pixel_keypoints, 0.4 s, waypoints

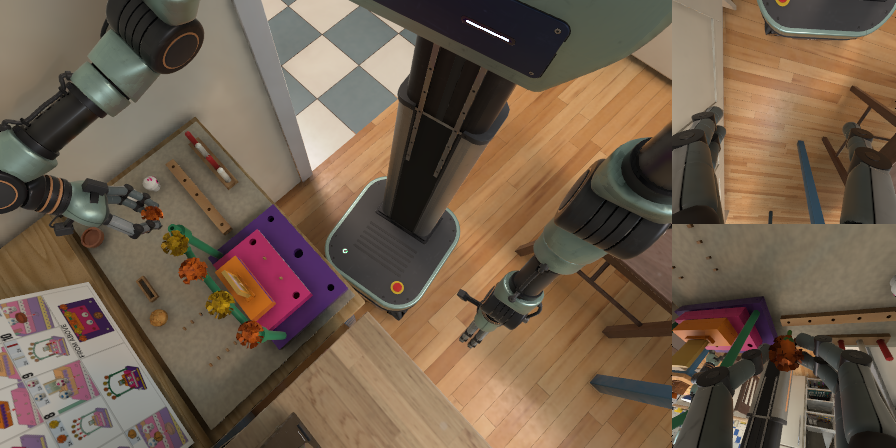R -360 -14 695, 51 19 84, -51 -72 47, 25, tips 0 -21 146, 12 21 147, -12 22 147. L 374 238 915, 19 34 92, 60 -79 17, 126, tips 0 75 145, 12 -74 147, -12 -74 147. Base. Camera 1592, -7 -30 -95

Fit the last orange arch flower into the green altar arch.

R229451362306508366309485361t500507498i500496499m500493498 L655630500659603500629673500 B500500500
